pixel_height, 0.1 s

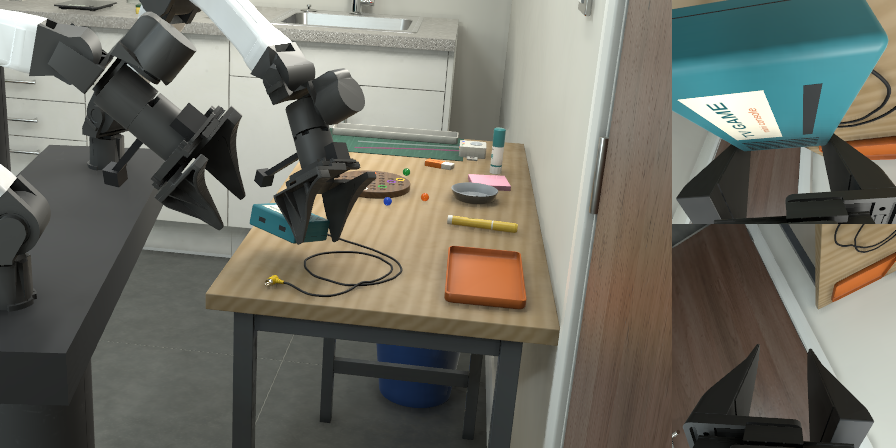R -117 354 1067, 78 62 -2, 39 -46 80, 52. L -6 474 1312, 30 81 -50, 69 18 70, 73. Camera 531, 2 33 94, 100 -5 0

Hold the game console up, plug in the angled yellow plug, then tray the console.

R232198173519498501501 L322221081492485514495
